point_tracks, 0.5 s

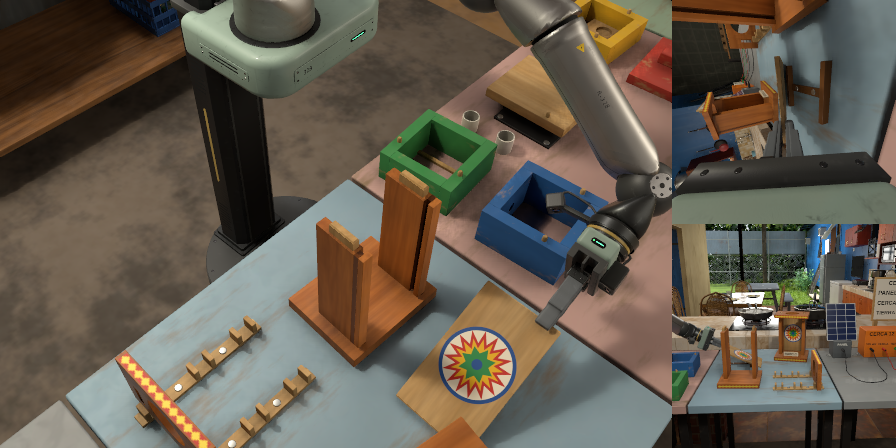R 274 125 860, -63 77 -10, 28 34 90, 5. Camera 831, 0 -63 -78
0: (600.3, 247.7, 0.872)
1: (545.9, 317.0, 0.849)
2: (545.7, 321.1, 0.871)

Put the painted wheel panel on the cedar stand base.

0: (608.2, 225.4, 0.811)
1: (549.8, 304.1, 0.808)
2: (551.3, 305.7, 0.826)
